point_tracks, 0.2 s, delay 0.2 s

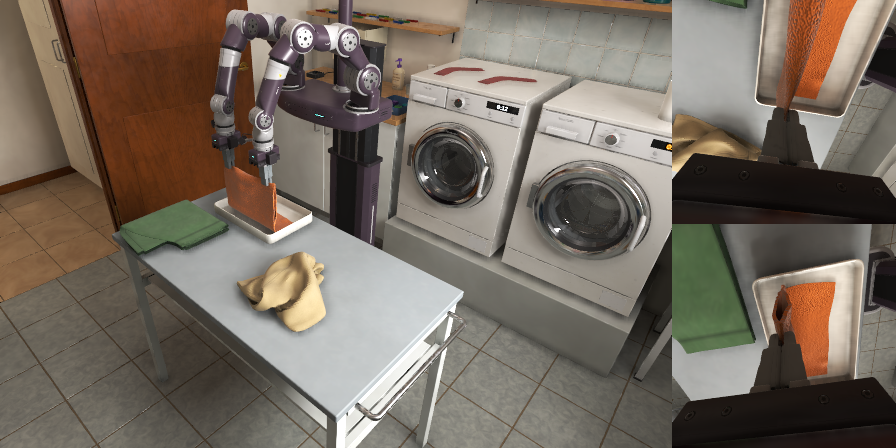R -393 -221 1676, -2 84 54, 66 -39 64, 4. L -240 -148 1562, -1 84 54, 66 -40 63, 4. Base. Camera 1727, 2 -84 -54
0: (224.9, 132.3, 1.611)
1: (225.9, 164.1, 1.668)
2: (231.2, 162.1, 1.683)
10: (262.7, 147.6, 1.498)
11: (268.2, 178.9, 1.570)
12: (262.8, 181.2, 1.554)
base: (0.000, 0.000, 0.000)

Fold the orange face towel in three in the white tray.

0: (221.4, 137.1, 1.606)
1: (223.0, 168.7, 1.665)
2: (227.4, 167.0, 1.677)
10: (259.3, 153.1, 1.494)
11: (264.2, 184.4, 1.564)
12: (259.8, 186.4, 1.552)
